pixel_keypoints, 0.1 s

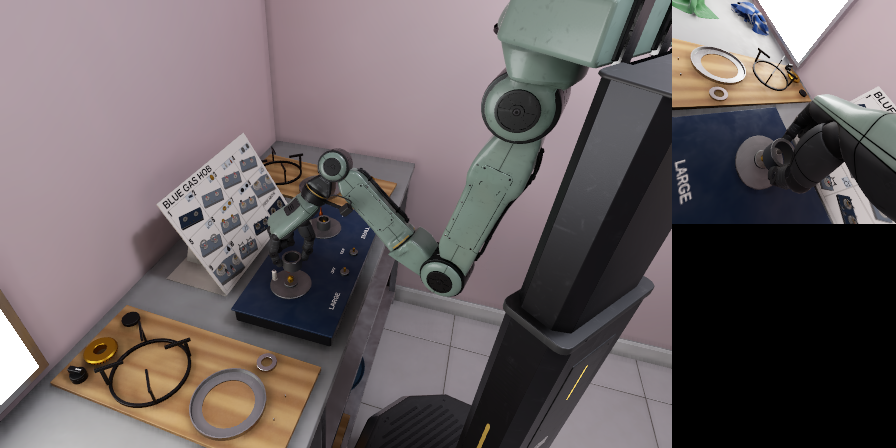R -110 85 1079, 0 79 62, -94 21 -28, 27, tips 19 24 148, 19 86 150, 8 54 76, -13 52 67. Base. Camera 865, 1 -80 -61

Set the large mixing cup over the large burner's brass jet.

R450500502459555499447560503t500513498i502488497m500500500r500499500 B500500500
